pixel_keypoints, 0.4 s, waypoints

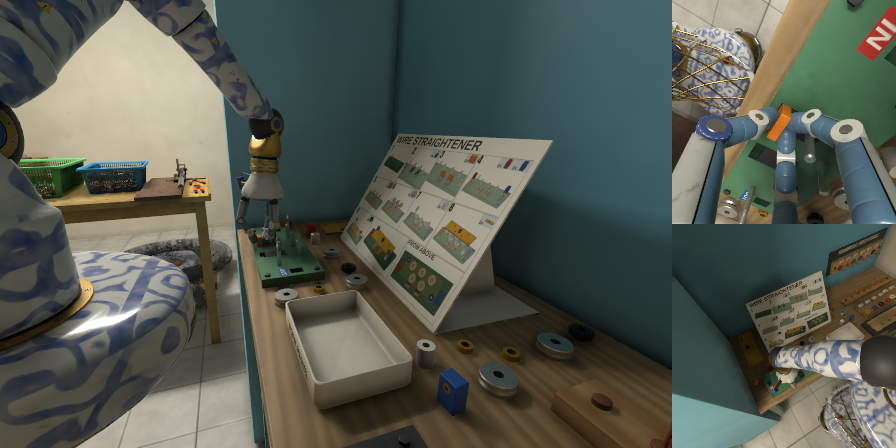R -173 31 735, -10 97 21, 94 2 33, 6, tips 0 -14 146, 6 6 144, -7 6 144. Base. Camera 280, 1 -96 -29

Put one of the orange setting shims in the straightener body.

R425445491420522501428521497t500511495i494494495m506494495 B500500500
